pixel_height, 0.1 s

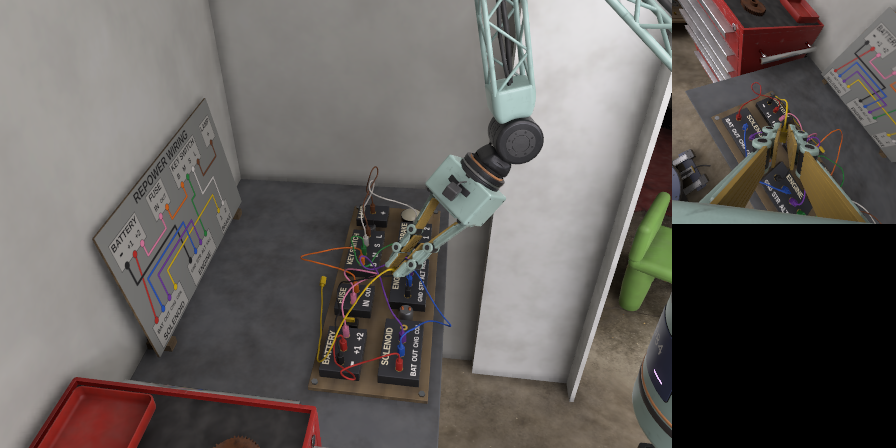R 88 805 901, -62 78 -12, -54 -30 79, 13. Base. Camera 1027, -3 61 79, 100 6 0

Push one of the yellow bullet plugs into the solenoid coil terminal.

R400265206488509517494 B500500500
